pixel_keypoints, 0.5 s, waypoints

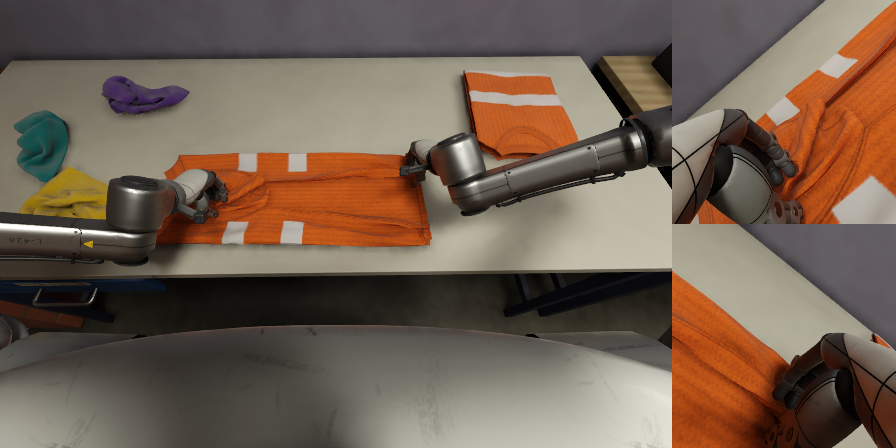R 200 -125 734, 0 44 90, -1 -90 44, 26, tips 15 30 134, 25 72 135, 6 72 135, -11 72 131. L -289 -46 684, 1 41 91, -13 90 -41, 25, tips 15 -30 134, 25 -71 135, 7 -71 135, -11 -72 132. Base. Head 0 62. Camera 1435, 0 -47 -88

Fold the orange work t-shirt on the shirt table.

R591403470579466461576442473t500496500i500503500m500505501r500504500 L353456463371514456381486467t500504500i500495500m500496500r500496500 B500500500
